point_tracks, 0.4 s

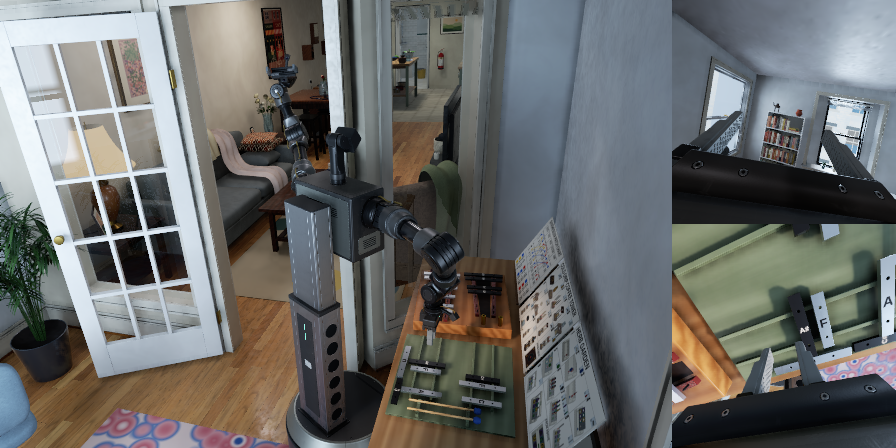R 355 427 1780, 3 91 42, -41 39 -82, 32. L -251 -706 2164, -4 9 -100, -100 8 5, 110. Base. Camera 1241, -6 -91 -40
0: (431.9, 310.8, 1.730)
1: (431.9, 333.5, 1.802)
2: (428.5, 341.7, 1.759)
10: (283.6, 73.2, 2.283)
11: (265.5, 68.6, 2.167)
12: (293.8, 65.9, 2.161)
base: (0.000, 0.000, 0.000)

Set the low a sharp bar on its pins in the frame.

0: (427.6, 325.3, 1.717)
1: (426.5, 347.7, 1.789)
2: (425.2, 356.7, 1.743)
10: (283.7, 73.2, 2.283)
11: (265.5, 68.6, 2.167)
12: (293.9, 65.9, 2.161)
